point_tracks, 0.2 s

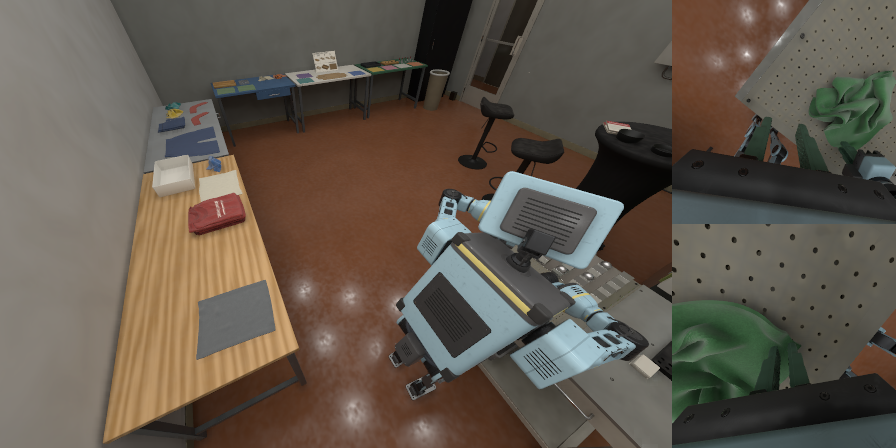R 971 406 1260, -1 69 72, -46 64 -62, 12. L 856 144 1295, 1 69 72, 82 41 -40, 34. Base. Camera 1187, 0 -69 -72
0: (533.0, 288.7, 1.173)
1: (519.1, 297.4, 1.270)
2: (519.2, 302.6, 1.250)
10: (504.0, 235.0, 1.208)
11: (498.4, 251.8, 1.284)
12: (487.5, 247.3, 1.306)
base: (0.000, 0.000, 0.000)

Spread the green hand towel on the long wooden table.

0: (532.6, 288.6, 1.176)
1: (519.0, 297.7, 1.271)
2: (519.1, 301.9, 1.255)
10: (504.1, 235.0, 1.209)
11: (498.5, 251.8, 1.284)
12: (487.6, 247.3, 1.306)
